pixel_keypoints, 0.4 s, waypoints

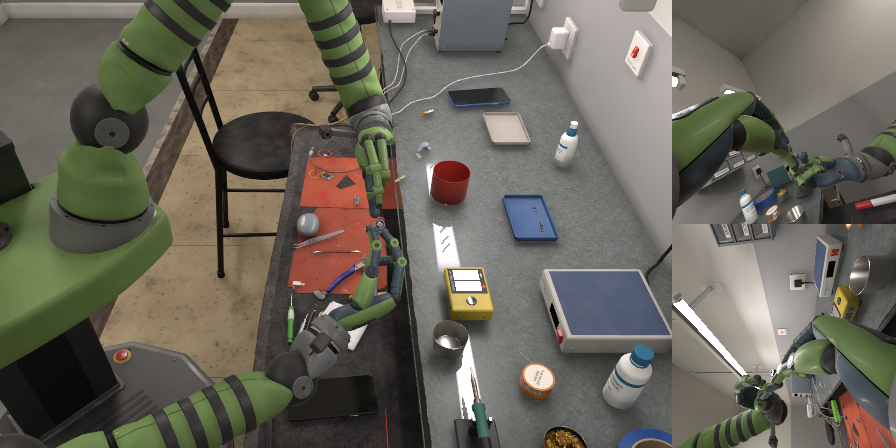R 61 18 922, 8 -97 22, 97 12 19, 0, tips 17 34 146, 16 54 144, 6 34 75. L 64 -31 930, 7 95 -30, -5 30 95, 9, tips 17 -24 147, 15 -62 144, 6 -33 82. Camera 895, 0 -73 -68

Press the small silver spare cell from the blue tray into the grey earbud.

R533631500t499502500i500498499m500500499 L533352504537460506540448502t499503499i500501500m500499501
